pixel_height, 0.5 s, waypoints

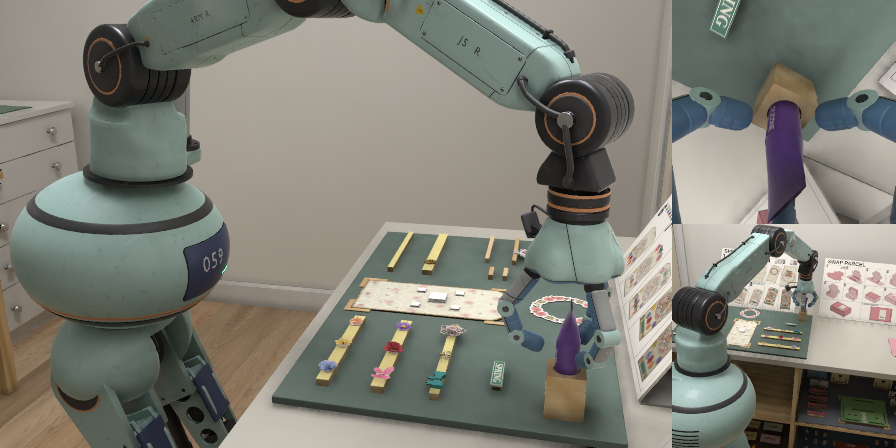R 235 365 698, 0 100 0, 96 0 -27, 46, tips 0 -31 133, 27 16 132, -27 15 133. Base. Camera 446, -1 30 95, 100 2 0

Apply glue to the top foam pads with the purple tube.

R566351081500500500483t500508500i493496500m509495500 B500500500
